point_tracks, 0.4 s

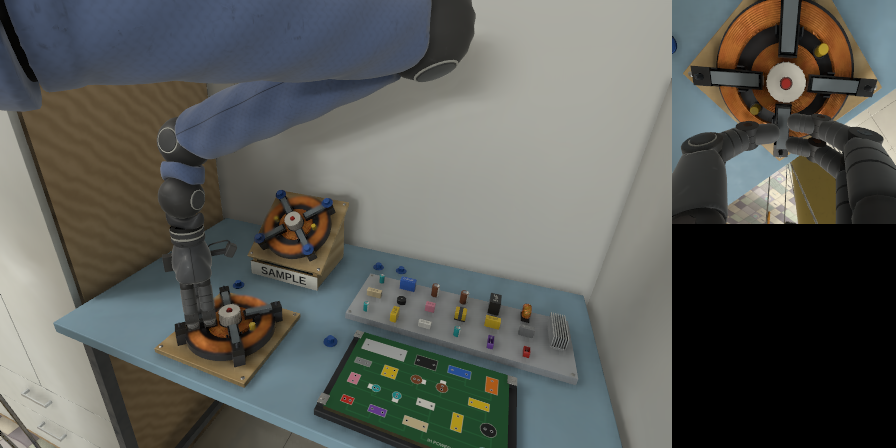R -277 191 787, -2 91 42, 38 40 -84, 7, tips 0 -16 159, 15 13 160, -15 13 160. Base. Camera 583, 1 -90 -44
0: (192.0, 265.6, 0.736)
1: (199.5, 311.9, 0.798)
2: (200.6, 319.8, 0.775)
3: (0.000, -0.016, 0.159)
4: (0.015, 0.013, 0.160)
5: (-0.015, 0.013, 0.160)
base: (0.000, 0.000, 0.000)

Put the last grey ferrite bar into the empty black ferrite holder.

0: (190.4, 268.4, 0.738)
1: (198.1, 315.4, 0.797)
2: (198.9, 321.3, 0.780)
3: (0.000, -0.012, 0.156)
4: (0.015, 0.009, 0.158)
5: (-0.015, 0.010, 0.158)
